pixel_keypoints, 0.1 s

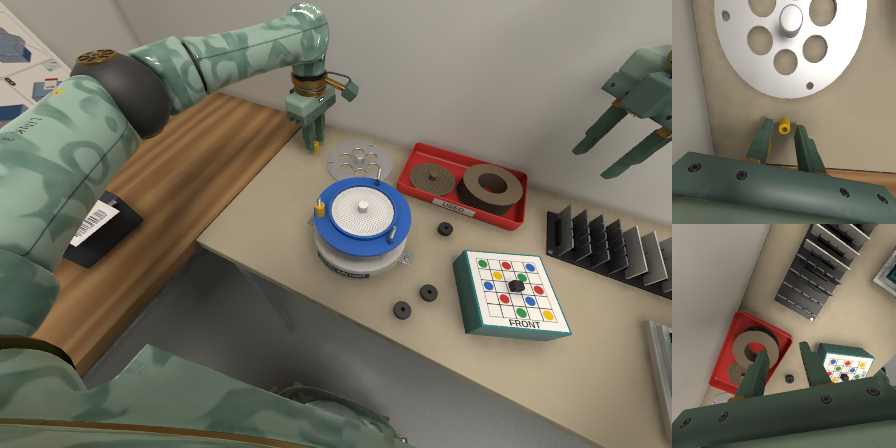R 379 -96 356, -1 56 83, 26 80 -54, 42. L -50 -201 593, 0 56 83, -56 68 -47, 30. Base. Head 17 56. Camera 407, 0 -56 -83

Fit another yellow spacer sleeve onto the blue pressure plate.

R858265499 L475308520473388519484372517 B500500500
